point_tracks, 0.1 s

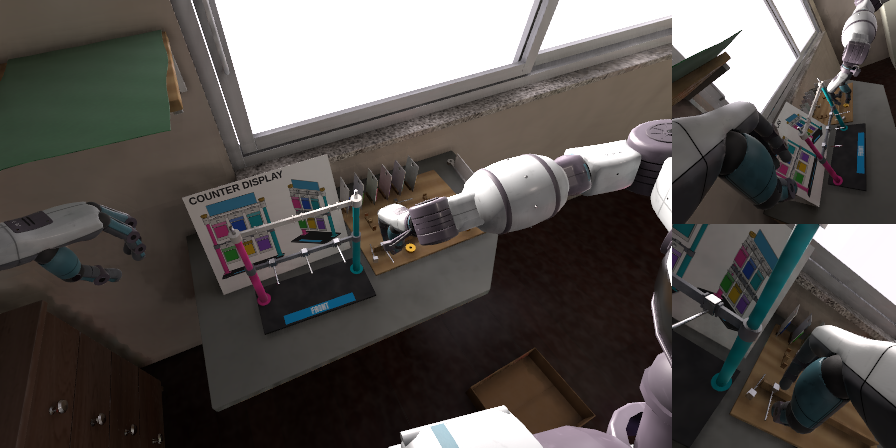R 149 51 922, 5 61 79, -34 -73 59, 9, tips 22 37 153, 24 78 154, 9 54 92. L -352 62 553, 16 48 86, -53 78 -34, 24, tips 21 -35 153, 30 -80 155, 6 -80 155. Base. Camera 865, -5 -64 -77
0: (393.1, 214.0, 0.827)
1: (391.5, 245.8, 0.913)
2: (386.9, 237.7, 0.930)
3: (0.022, 0.037, 0.153)
4: (0.024, 0.078, 0.154)
5: (0.009, 0.054, 0.092)
10: (57.5, 225.5, 0.449)
11: (110.5, 271.7, 0.545)
12: (130.7, 249.6, 0.560)
13: (0.021, -0.035, 0.153)
14: (0.030, -0.080, 0.155)
15: (0.006, -0.080, 0.155)
base: (0.000, 0.000, 0.000)

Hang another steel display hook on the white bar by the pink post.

0: (389.2, 210.5, 0.874)
1: (387.7, 240.9, 0.960)
2: (383.4, 233.2, 0.977)
3: (0.022, 0.036, 0.154)
4: (0.023, 0.080, 0.155)
5: (0.008, 0.054, 0.093)
10: (57.3, 225.5, 0.449)
11: (110.2, 271.7, 0.545)
12: (130.6, 249.5, 0.560)
13: (0.022, -0.035, 0.153)
14: (0.030, -0.081, 0.155)
